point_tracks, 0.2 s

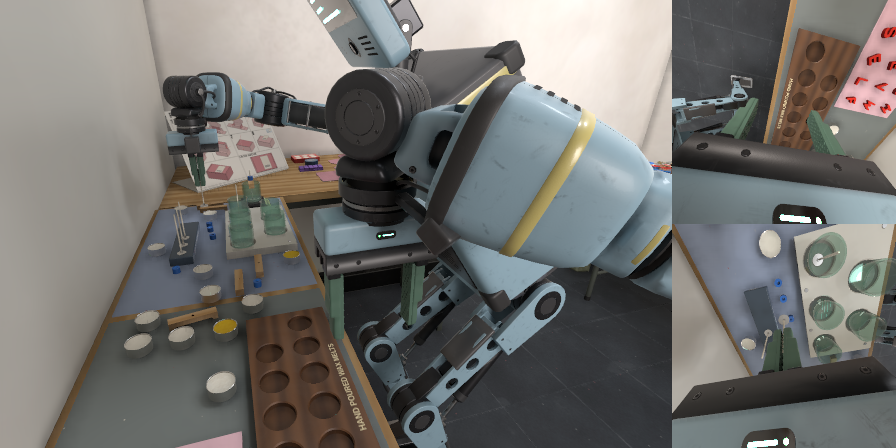R -337 -107 920, 2 92 40, 96 -13 25, 2. L 40 98 391, 2 92 40, -96 12 -24, 70. Base. Camera 408, -2 -92 -40
0: (190.8, 130.6, 0.872)
1: (194.4, 180.2, 0.917)
2: (203.6, 179.4, 0.922)
10: (375.5, 210.2, 0.344)
11: (331.7, 324.2, 0.381)
12: (411.4, 308.6, 0.402)
base: (0.000, 0.000, 0.000)

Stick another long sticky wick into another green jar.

0: (210.1, 121.6, 0.883)
1: (213.3, 171.1, 0.928)
2: (221.6, 170.3, 0.933)
10: (375.2, 209.1, 0.344)
11: (331.2, 323.3, 0.380)
12: (411.0, 307.8, 0.402)
